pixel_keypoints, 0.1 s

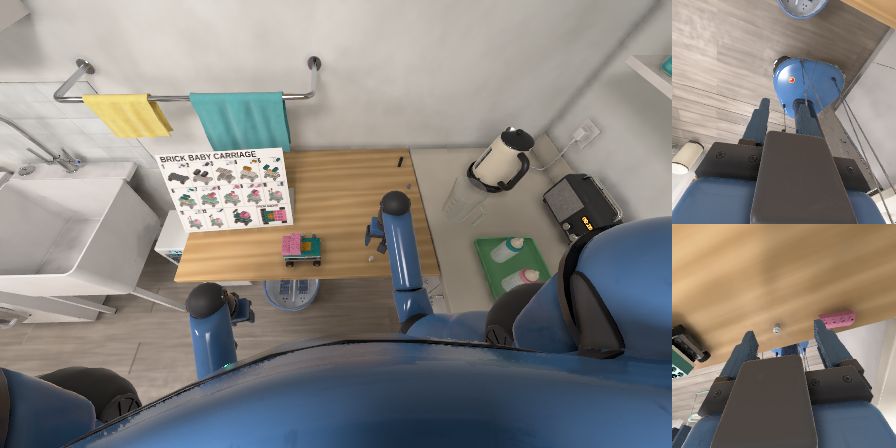R 153 63 826, -1 51 86, 99 11 -5, 82. L -271 276 700, 0 51 86, 98 -15 9, 40. Base. Head -10 59. Camera 833, 0 -51 -86

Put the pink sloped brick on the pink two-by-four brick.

R567513504544535503573541502 L391627500 B500500500 E499500
